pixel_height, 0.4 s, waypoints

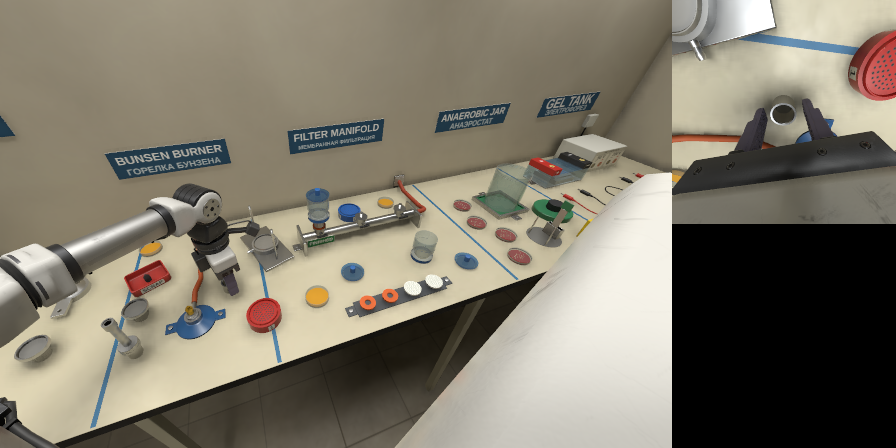R -254 511 413, 0 100 0, 64 0 -77, 50. Base. Camera 536, 0 63 78, 100 0 0

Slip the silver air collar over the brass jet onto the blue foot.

R227281024500500500472
